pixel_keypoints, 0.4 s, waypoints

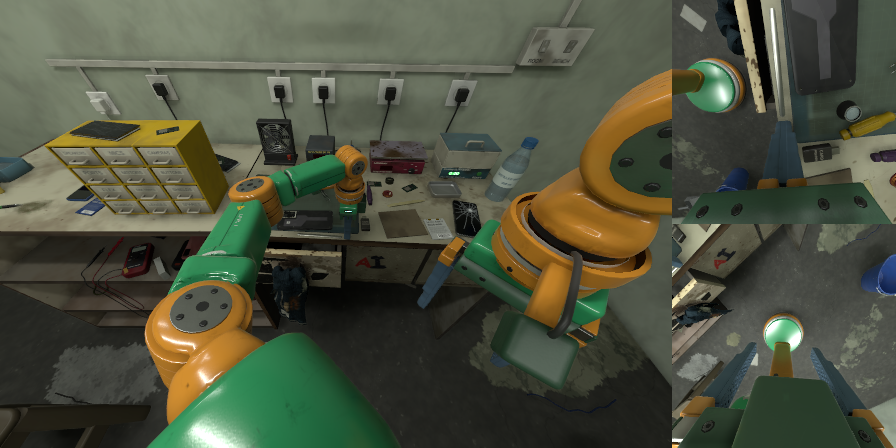R 147 118 263, 0 68 73, 70 52 -48, 80. L 32 28 624, 1 68 74, 8 -73 67, 0. Camera 493, 0 -68 -73

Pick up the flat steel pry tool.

R686570495585607497668701497 L512469509510512508510521508
